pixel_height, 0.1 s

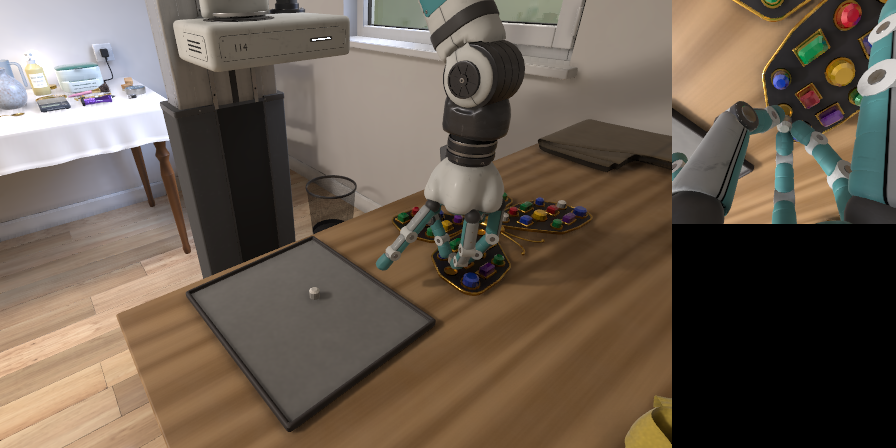R 167 345 483, 0 100 0, 59 0 -81, 12, tips 0 -13 147, 106 -35 136, 8 12 147, -8 12 147, -109 -35 133. Camera 385, -1 52 86, 100 2 0

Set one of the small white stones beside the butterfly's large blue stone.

R452254036500500500488t500503499i505498495m498498499r502498499l499500499
